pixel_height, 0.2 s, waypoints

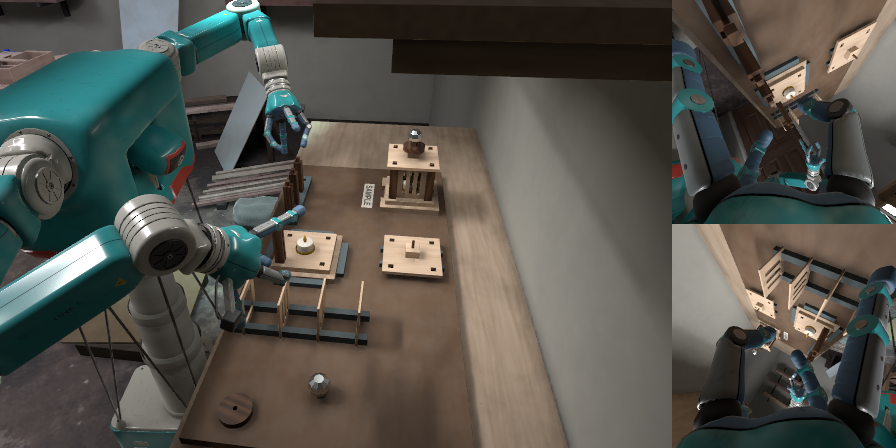R -97 444 495, 48 70 52, -74 0 68, 28, tips 0 -21 123, 94 0 110, 0 20 123, -94 0 110. L -113 474 968, 22 74 -63, 94 1 34, 44, tips 0 29 123, 96 0 109, 0 -28 123, -93 0 111. Camera 671, -1 59 81, 100 1 0

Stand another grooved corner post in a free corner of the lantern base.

R273268227500500500501t500500499i502500497m500500500r498500497 L296133193500534499500t500500500i500500500m500500500r496500496
